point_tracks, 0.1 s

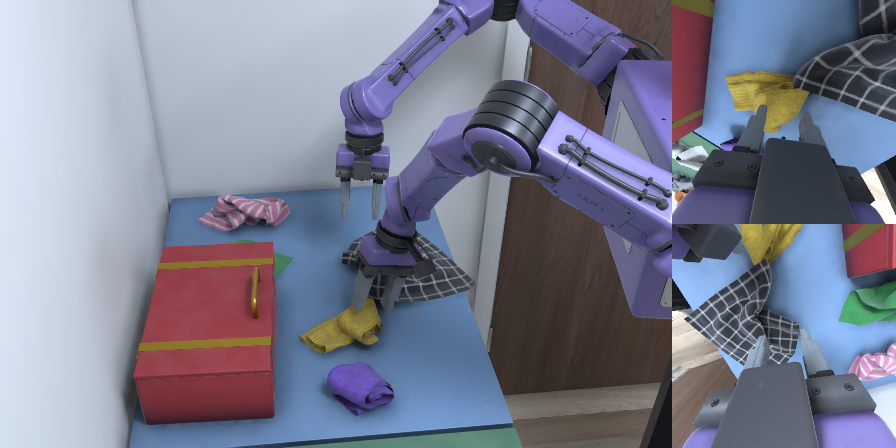R 45 -25 1356, -4 91 42, -100 -6 4, 46. L 64 136 1265, -25 85 47, 90 3 43, 48. Base. Camera 890, -2 -82 -57
0: (362.6, 148.6, 1.305)
1: (376.6, 210.7, 1.354)
2: (341.5, 208.5, 1.357)
10: (391.6, 243.3, 1.209)
11: (388.7, 300.6, 1.280)
12: (354.5, 301.1, 1.251)
base: (0.000, 0.000, 0.000)

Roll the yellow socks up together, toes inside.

0: (362.6, 148.6, 1.305)
1: (376.6, 210.8, 1.354)
2: (341.5, 208.5, 1.357)
10: (395.0, 245.8, 1.222)
11: (390.2, 302.7, 1.292)
12: (356.2, 301.7, 1.264)
